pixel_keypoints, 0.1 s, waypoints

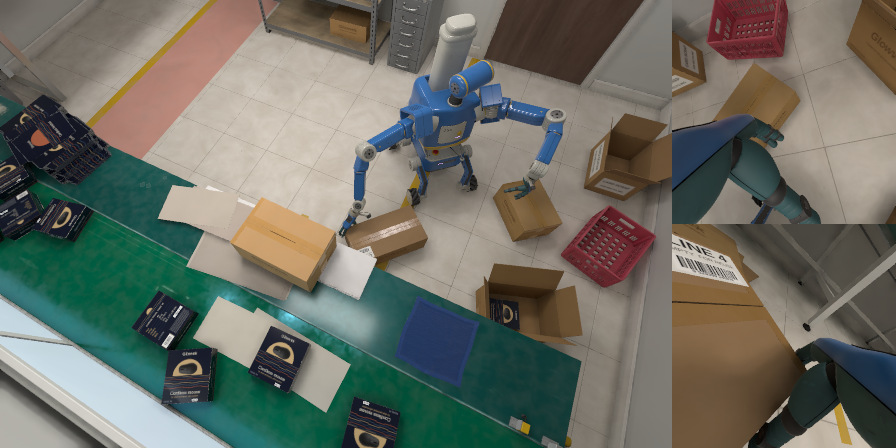R 82 36 2196, 4 43 90, -74 63 -26, 96, tips 15 -12 123, 21 107 124, 4 106 125. L 961 -163 1877, -61 35 71, -79 -24 -56, 96, tips 16 12 123, 21 -106 124, 4 -106 125. Base. Camera 2130, -5 -42 -90

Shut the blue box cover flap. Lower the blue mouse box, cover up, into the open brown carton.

R521498496527502496515519496t500500500i500498500m500500500 L695440500668450500679459500t500500500i500500500m500500500 B500501500
